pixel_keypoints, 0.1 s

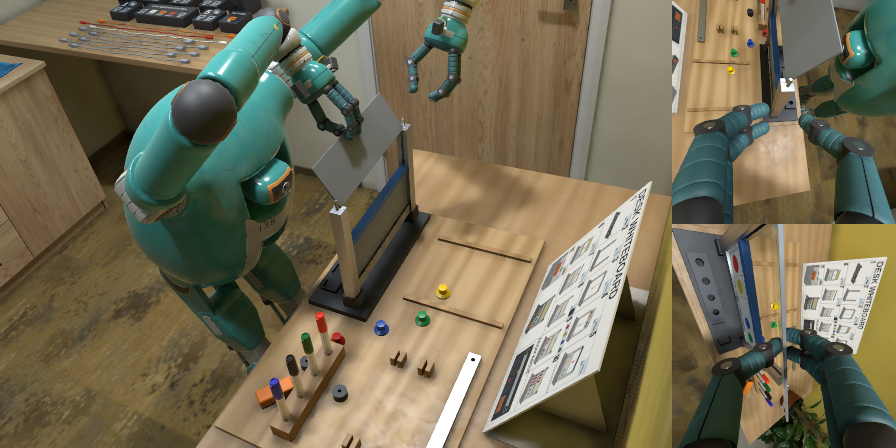R 25 -174 1177, 61 76 22, 61 -28 -74, 0, tips 0 -8 145, 12 7 146, -12 7 146. L 184 -277 1288, -36 91 23, -81 -42 41, 32, tips 0 25 145, 12 -24 146, -12 -24 146. Base. Camera 980, -14 -75 -65

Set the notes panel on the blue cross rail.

R486277478513363493524358490t500522488i500479489m500481489 L610215500576293501600306499t500500500i500500500m500500500 B500500500
